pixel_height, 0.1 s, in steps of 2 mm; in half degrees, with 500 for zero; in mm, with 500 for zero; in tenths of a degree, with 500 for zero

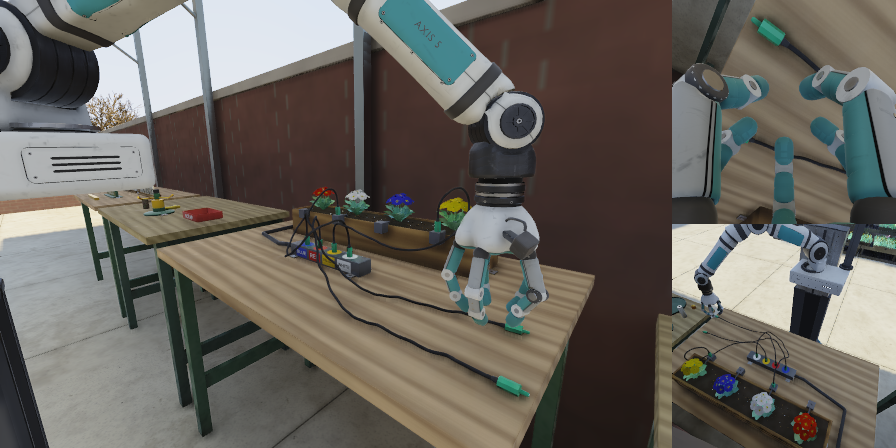R 218 223 413, 1 100 -3, -42 3 91, 50, tips 0 -33 147, 31 -10 147, 19 27 147, -19 27 146, -31 -10 146. Base. Camera 1119, -1 22 97, 100 3 0

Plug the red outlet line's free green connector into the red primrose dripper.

R503330438501482499501t500500500i500500500m500500500r501499500l500500500
